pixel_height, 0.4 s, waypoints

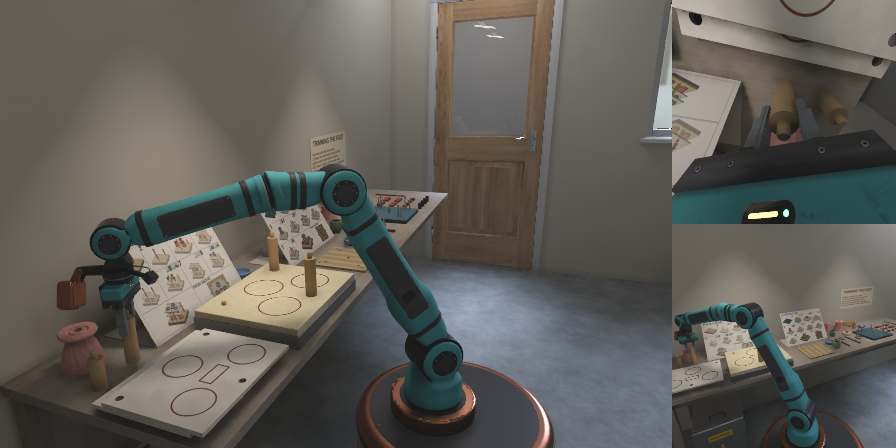R -521 537 1040, 0 100 0, 3 0 -100, 33. Base. Camera 648, -1 27 96, 100 3 0

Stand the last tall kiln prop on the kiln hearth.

R174280181500500500467 B500500500
